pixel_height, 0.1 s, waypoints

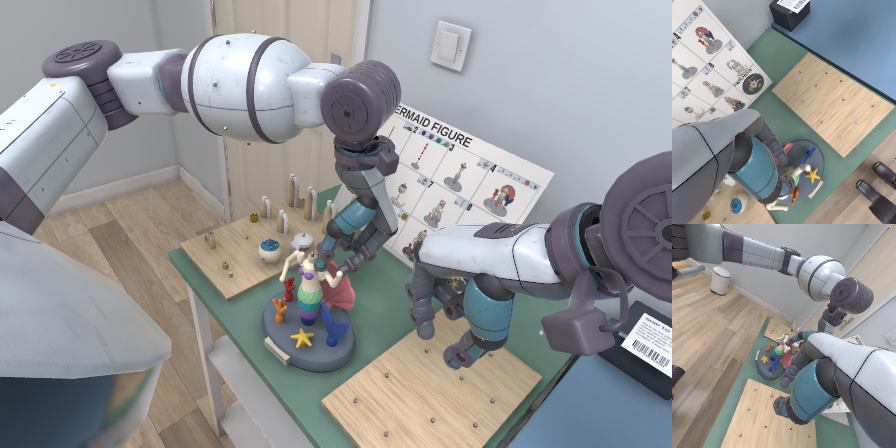R 134 336 266, 0 100 0, -52 0 85, 7, tips 21 39 153, 24 78 155, 9 54 93. L 34 435 473, -49 83 -26, -74 -55 -39, 11, tips 20 -35 153, 23 -77 155, 9 -55 93. Camera 609, 5 60 80, 100 -8 0

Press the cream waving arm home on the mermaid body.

R440336273500500500499t501500500i500500500m500500498 L333270160500500500489t501494500i500500500m500500500
